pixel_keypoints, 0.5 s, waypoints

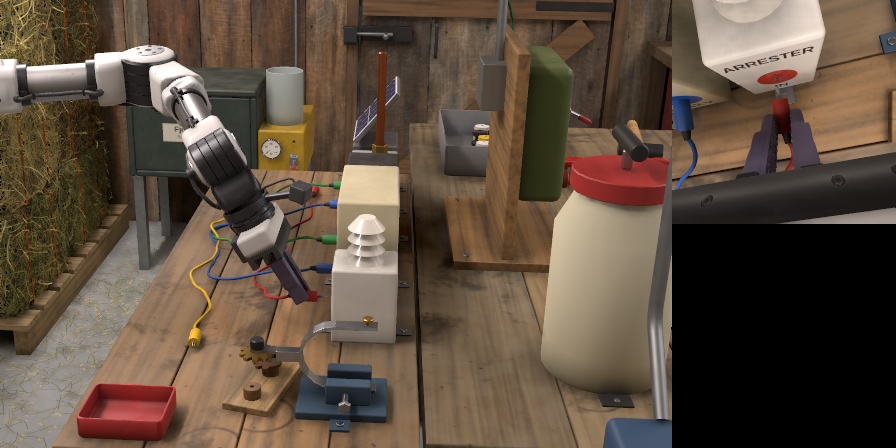R -52 95 1305, 49 83 28, -7 35 -93, 14. Camera 605, 1 -94 -35

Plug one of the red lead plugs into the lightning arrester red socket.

R429495498472595493471604503
